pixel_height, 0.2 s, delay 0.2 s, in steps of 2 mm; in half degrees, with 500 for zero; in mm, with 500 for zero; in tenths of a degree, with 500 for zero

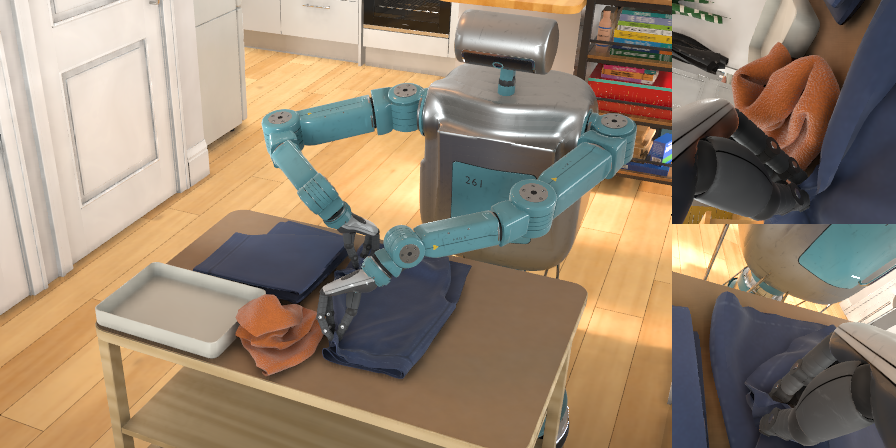R 54 1002 1692, 0 100 0, 94 0 33, 0, tips 14 37 126, 21 53 126, 3 51 127. L -5 993 1402, -18 90 -40, 98 13 -15, 0, tips 15 -37 126, 23 -51 126, 5 -50 127. Base. Camera 1829, 0 47 88, 100 0 0

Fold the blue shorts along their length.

R360257417500500500499t502519494i499489496m501493496 L333331418t501480493i497512495m500508496 B500500500
